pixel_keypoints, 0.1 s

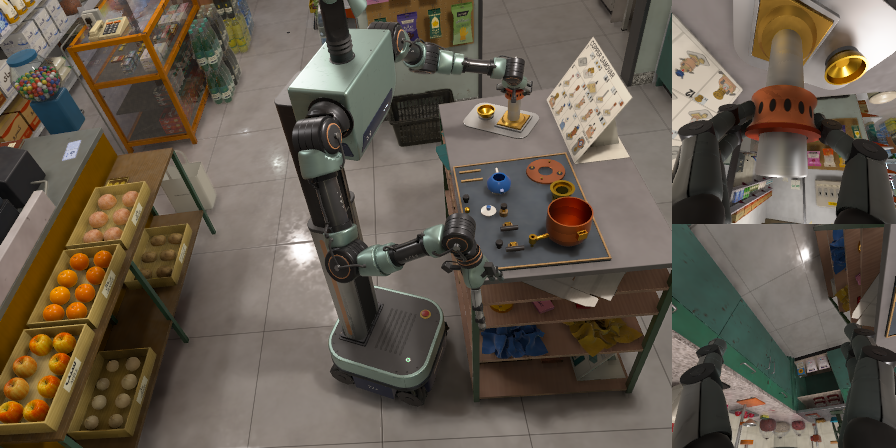R 376 186 1316, 44 70 55, 40 -71 58, 126, tips 0 -75 146, 12 74 147, -12 74 147. L 699 -521 2089, 33 7 94, -94 -8 34, 59, tips 0 38 145, 12 -38 147, -12 -38 147. Base. Camera 2268, -19 -68 -70

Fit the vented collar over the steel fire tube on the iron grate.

R636563500644647500657577500t500500500i500500500m500500500 L675299514668313512684313515t500489498i500509499m500511499
